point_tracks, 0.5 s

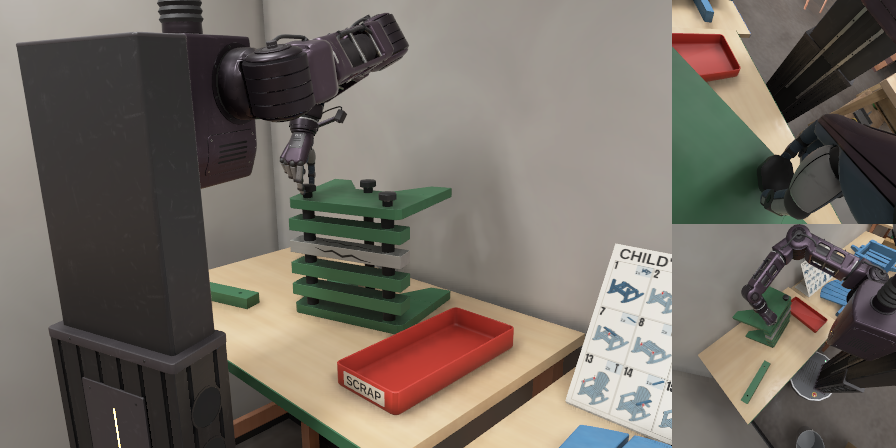R -65 -86 1285, 14 87 47, -40 49 -77, 20, tips 12 17 104, 12 61 105, 5 37 53, -8 36 47, -18 35 43. Base. Camera 1290, -4 -97 -26
0: (296.7, 133.9, 1.228)
1: (309.9, 180.6, 1.300)
2: (302.0, 188.4, 1.269)
3: (0.012, 0.017, 0.104)
4: (0.012, 0.061, 0.105)
5: (0.005, 0.037, 0.053)
6: (-0.008, 0.036, 0.047)
7: (-0.018, 0.035, 0.043)
base: (0.000, 0.000, 0.000)

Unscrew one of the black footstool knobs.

0: (302.7, 133.5, 1.225)
1: (306.7, 181.7, 1.296)
2: (305.9, 186.6, 1.274)
3: (0.012, 0.031, 0.102)
4: (0.014, 0.047, 0.102)
7: (-0.018, 0.034, 0.043)
